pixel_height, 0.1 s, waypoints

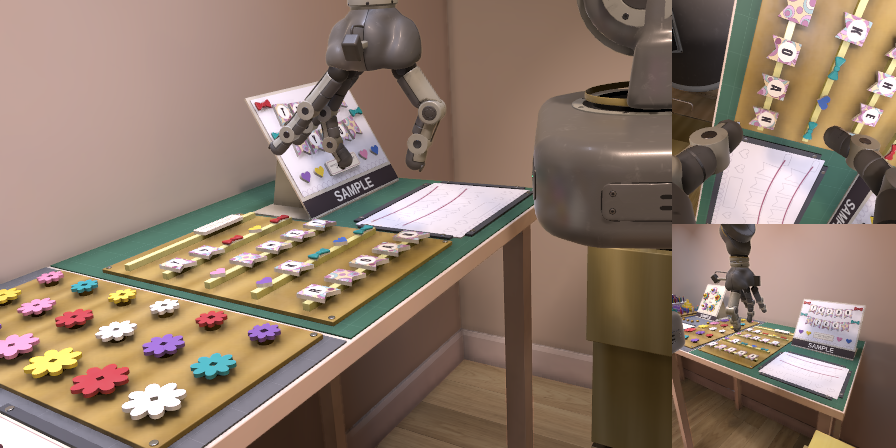R 37 183 878, -4 100 2, -93 -4 36, 71, tips 0 -48 176, 30 124 157, 0 46 178, -30 124 157. Camera 321, -3 30 95, 100 9 0

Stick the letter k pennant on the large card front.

R352165131500439500499t500500500i500501500m500500500r500501500
